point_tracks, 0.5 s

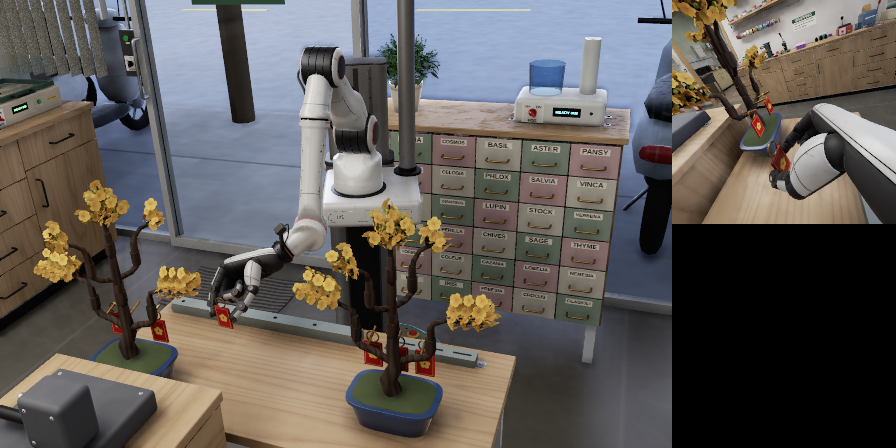R -273 214 1689, -31 88 -36, -90 -15 42, 21, tips 21 37 177, 21 95 178, 9 64 89, -15 60 80, -31 59 73. Base. Camera 1033, -6 -90 -43
0: (241.3, 266.2, 1.732)
1: (230.4, 312.1, 1.680)
2: (216.6, 308.8, 1.697)
3: (0.021, 0.037, 0.177)
4: (0.021, 0.095, 0.178)
5: (0.009, 0.064, 0.089)
6: (-0.015, 0.060, 0.080)
7: (-0.031, 0.059, 0.073)
base: (0.000, 0.000, 0.000)

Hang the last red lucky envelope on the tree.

0: (191.6, 260.6, 1.736)
1: (178.5, 306.1, 1.687)
2: (169.8, 304.2, 1.697)
3: (0.022, 0.052, 0.173)
4: (0.023, 0.081, 0.175)
6: (-0.015, 0.061, 0.079)
7: (-0.030, 0.059, 0.073)
